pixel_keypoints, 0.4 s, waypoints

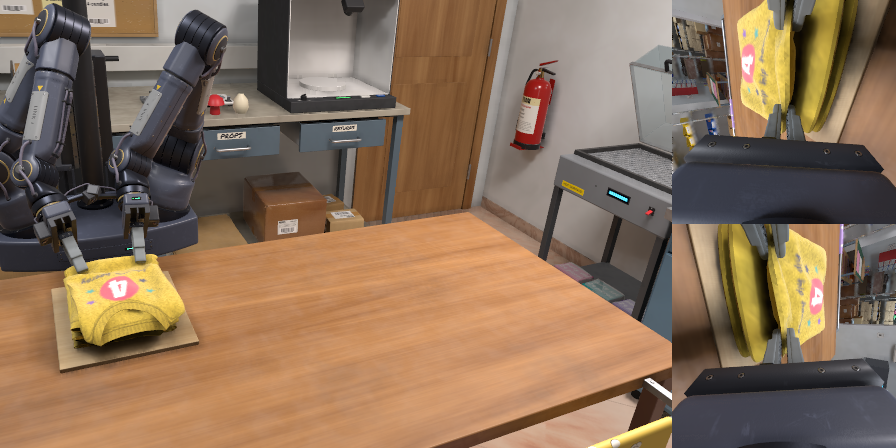R -486 84 1157, 52 81 -26, 32 -47 -82, 7. L -390 69 1209, 23 88 -42, -32 47 82, 7. Base. Camera 672, 7 -91 -42

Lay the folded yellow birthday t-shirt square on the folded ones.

R221488504246567502246560506 L299473503304554501305546505 B500500500
